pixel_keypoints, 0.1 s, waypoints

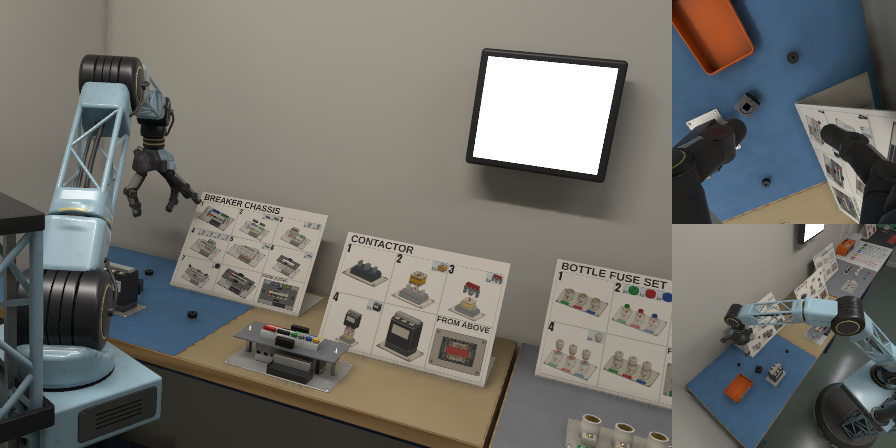R -524 -49 1890, -9 94 32, 75 -15 65, 76, tips 0 -51 176, 30 125 157, 0 48 178, -30 125 156. Base. Camera 680, 11 -97 -23

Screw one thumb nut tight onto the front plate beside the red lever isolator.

R311424529297487523324480527t500500500i500500499m500500501r500500500 B500500500
